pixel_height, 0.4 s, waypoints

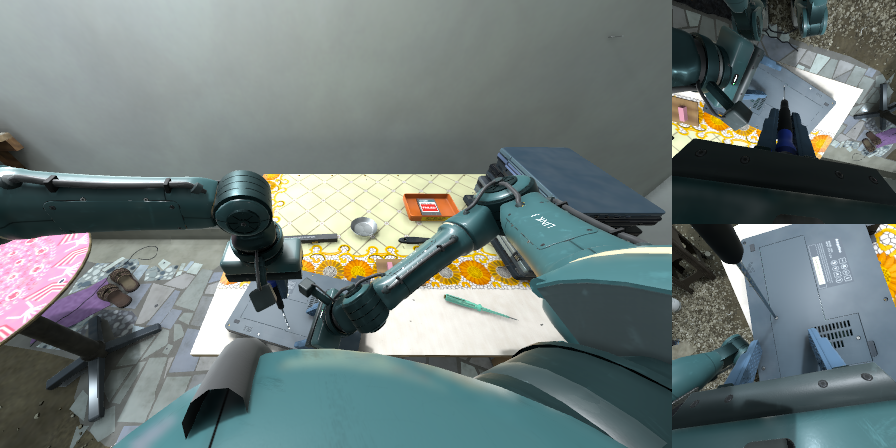R -67 533 200, -55 82 15, 25 -1 97, 66. L -109 382 209, -1 100 0, -100 -1 -6, 17. Base. Head -20 45. Camera 572, 0 71 71, 100 0 0

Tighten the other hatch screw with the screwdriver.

R306327036501500499500 L274291190501388500483 B500500500
